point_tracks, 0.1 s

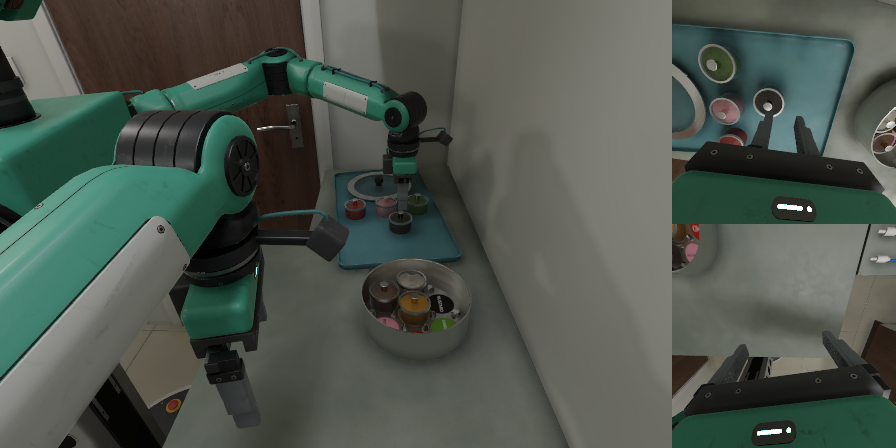R -84 133 362, 7 84 54, 12 53 -84, 110. L 157 -55 851, 8 84 54, -8 55 -83, 31. Base. Camera 1376, -8 -84 -54
0: (222.3, 261.8, 0.297)
1: (255.8, 308.1, 0.417)
2: (245.1, 418.8, 0.307)
10: (402.4, 151.9, 0.786)
11: (402.0, 205.3, 0.829)
12: (400.4, 194.6, 0.872)
base: (0.000, 0.000, 0.000)

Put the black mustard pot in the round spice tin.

0: (222.7, 261.5, 0.298)
1: (256.0, 308.0, 0.417)
2: (245.4, 418.5, 0.307)
10: (401.1, 153.8, 0.813)
11: (400.8, 205.4, 0.857)
12: (399.3, 194.9, 0.900)
